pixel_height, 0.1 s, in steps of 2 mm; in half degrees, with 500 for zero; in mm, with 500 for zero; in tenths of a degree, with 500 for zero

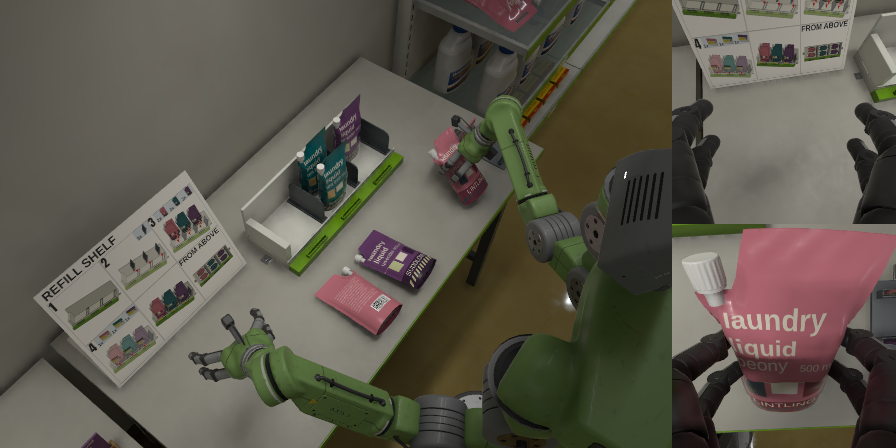R 322 1305 1081, -25 95 20, 63 0 78, 77, tips 18 -47 147, 18 46 147, -18 46 147, -18 -46 147. L -208 1131 496, -46 71 54, 77 0 64, 124, tips 19 70 147, 18 -70 146, -18 -70 147, -18 70 146. Base. Camera 2195, 0 83 56, 100 0 0

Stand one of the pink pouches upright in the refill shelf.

R455156455516500520485t500504500i500494500m500494500r500506500 L229341532500500500501t500500500 B500500500
